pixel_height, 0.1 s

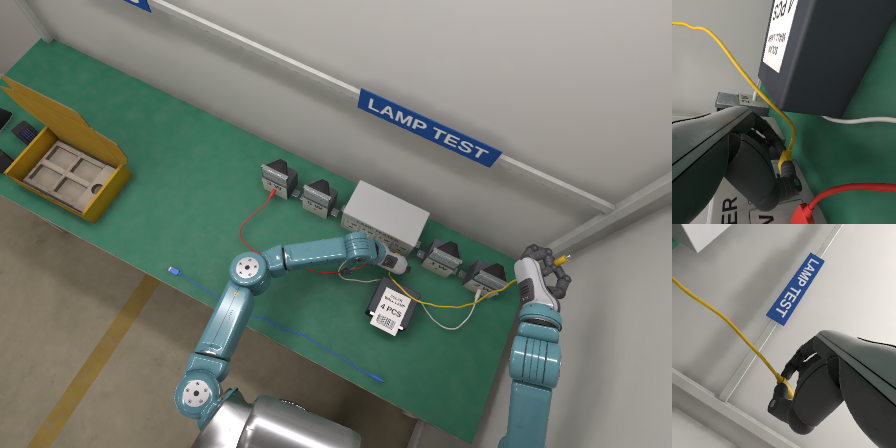R 460 751 222, 84 27 47, -49 0 87, 1, tips 18 35 106, 19 58 108, 7 45 63. L 261 1254 370, 27 85 45, -87 2 49, 5, tips 18 -33 106, 19 -61 108, 6 -45 63. Base. Camera 1289, 6 93 35, 100 -6 0

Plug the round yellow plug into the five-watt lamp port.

R558260539500500500499t501503499i501496498m500500500 L395257036498496495495t500497498i500503499m500500500 B500500500
